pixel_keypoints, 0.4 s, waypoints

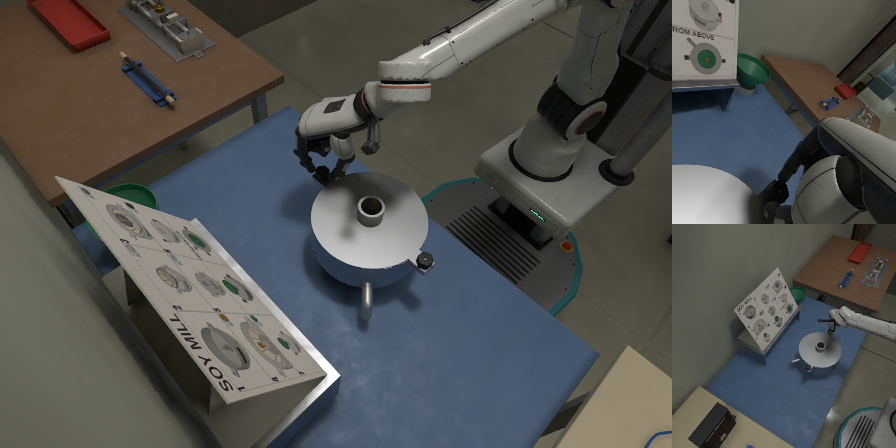R -28 -118 958, -4 56 83, -93 -33 18, 18, tips 23 40 176, 22 94 178, 10 64 99, -14 58 88, -31 57 79. Base. Camera 888, 4 -56 -83

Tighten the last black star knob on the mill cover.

R487355500491419501481414498t479511500i519488499m500500499r500500499l500500500 B500500500
